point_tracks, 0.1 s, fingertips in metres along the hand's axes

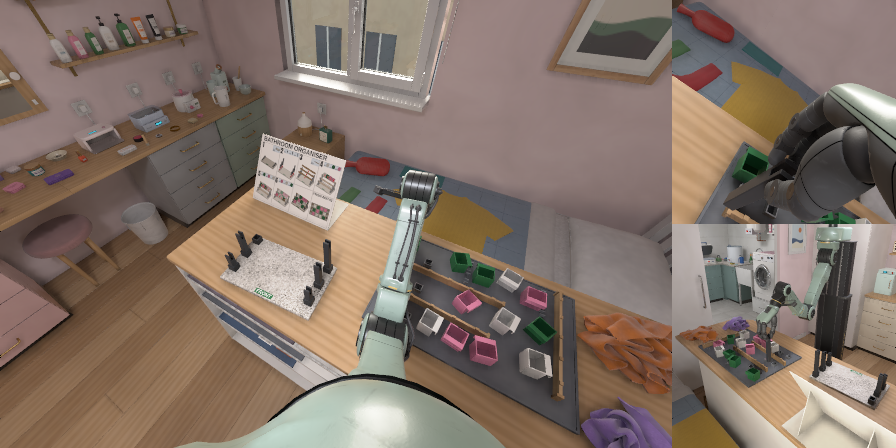R 233 -10 839, 1 68 73, 51 -63 58, 15, tips 19 39 149, 31 73 150, 8 73 150, -13 49 71. Base. Camera 844, 0 -69 -73
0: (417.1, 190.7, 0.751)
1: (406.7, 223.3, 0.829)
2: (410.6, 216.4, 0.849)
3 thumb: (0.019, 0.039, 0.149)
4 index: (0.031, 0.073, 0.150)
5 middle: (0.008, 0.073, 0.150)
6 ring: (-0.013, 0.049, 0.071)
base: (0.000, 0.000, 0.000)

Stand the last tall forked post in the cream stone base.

0: (398.3, 187.6, 0.748)
1: (390.5, 219.4, 0.829)
2: (392.9, 215.5, 0.841)
3 thumb: (0.020, 0.050, 0.146)
4 index: (0.030, 0.066, 0.148)
5 middle: (0.008, 0.067, 0.148)
6 ring: (-0.013, 0.050, 0.069)
